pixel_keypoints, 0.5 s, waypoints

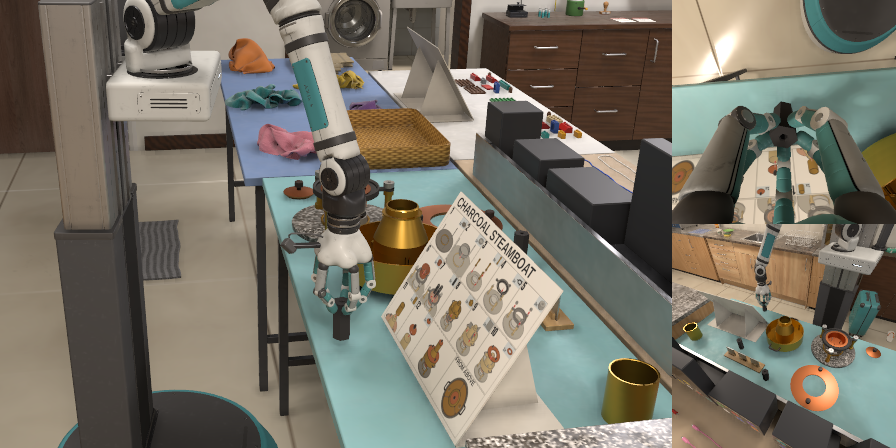R 11 145 1566, -2 92 39, 74 -25 62, 27, tips 0 -21 146, 21 -7 147, 13 18 146, -13 17 146, -20 -7 146. Base. Camera 847, 2 -92 -39

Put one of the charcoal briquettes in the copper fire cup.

R507420589499506591513501582t500508496i488504494m493490495r508490494l511503495 B500500500
